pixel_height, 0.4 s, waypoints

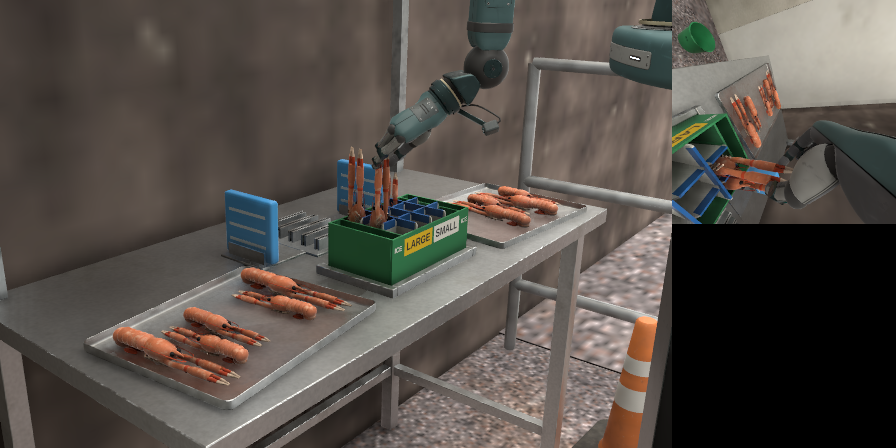R 88 305 1261, -47 78 42, -70 -4 -71, 14, tips 16 27 124, 16 68 125, 7 45 63. Base. Camera 522, 0 32 95, 100 0 0

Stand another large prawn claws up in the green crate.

R385158220500499500486t501510498i501491497m500500500 B500500500
